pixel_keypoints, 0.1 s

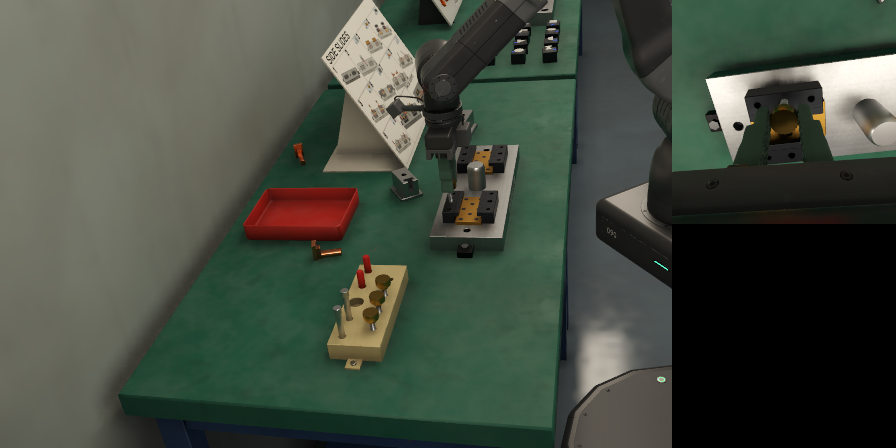R 206 -78 1521, 15 85 51, 30 -53 79, 24. Base. Camera 830, -15 -85 -51

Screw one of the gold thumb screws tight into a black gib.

R607349502611442508612435495
